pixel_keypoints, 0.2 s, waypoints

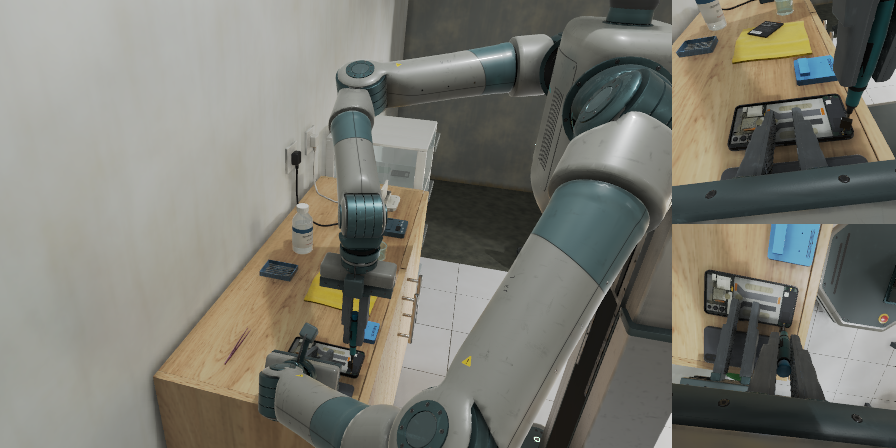R 34 214 924, -4 88 47, 97 15 -20, 14. L -30 269 995, 20 5 98, 97 15 -21, 22. Base. Camera 726, 3 -88 -47

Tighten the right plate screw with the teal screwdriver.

R520588500511663498522666501 L469717501494698501475692501 B500500500
